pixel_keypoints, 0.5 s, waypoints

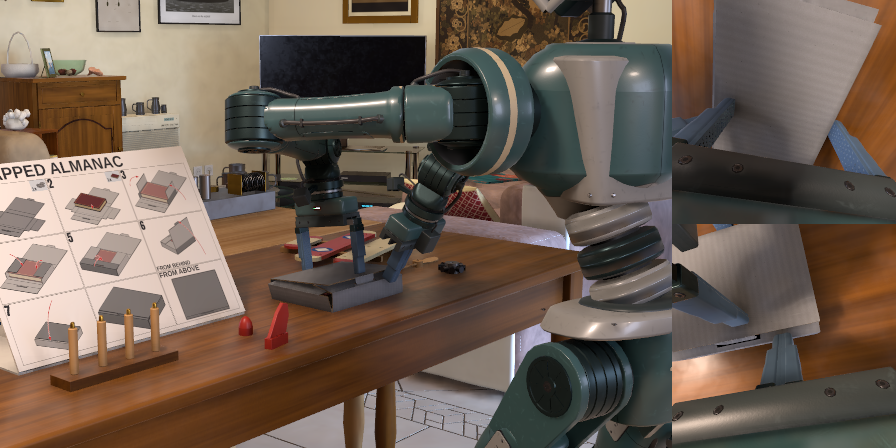R 96 86 1807, -37 81 46, 65 -13 75, 0. L -6 75 1838, 11 99 8, -76 3 65, 110. Base. Camera 445, 0 -98 -18

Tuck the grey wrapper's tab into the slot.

R580495502549581501558578503 L496468494472563498525574500 B500500500
